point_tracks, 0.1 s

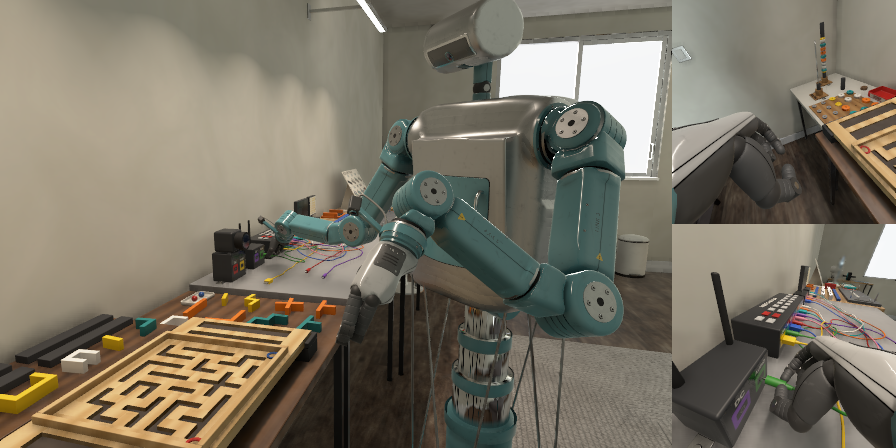R -246 123 1624, -55 78 31, 31 -16 94, 0, tips 17 35 107, 18 55 109, 7 45 62. L 9 148 572, -41 88 24, 19 -17 97, 10, tips 17 -29 106, 17 -65 108, 7 -44 74. Base. Camera 436, 0 -98 -18
0: (285.0, 231.2, 1.587)
1: (267.2, 256.9, 1.615)
2: (269.7, 255.6, 1.634)
3: (0.017, 0.035, 0.107)
4: (0.018, 0.055, 0.109)
5: (0.007, 0.045, 0.062)
10: (382.2, 257.5, 0.543)
11: (343.7, 332.2, 0.586)
12: (339.8, 341.9, 0.557)
13: (0.017, -0.029, 0.106)
14: (0.017, -0.065, 0.108)
15: (0.007, -0.044, 0.074)
base: (0.000, 0.000, 0.000)

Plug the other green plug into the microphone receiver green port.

0: (284.4, 231.0, 1.587)
1: (266.6, 256.6, 1.615)
2: (269.1, 255.3, 1.634)
3: (0.020, 0.057, 0.092)
4: (0.024, 0.034, 0.093)
10: (382.0, 257.4, 0.543)
11: (343.5, 332.0, 0.586)
12: (339.6, 341.7, 0.558)
13: (0.017, -0.030, 0.106)
14: (0.017, -0.064, 0.108)
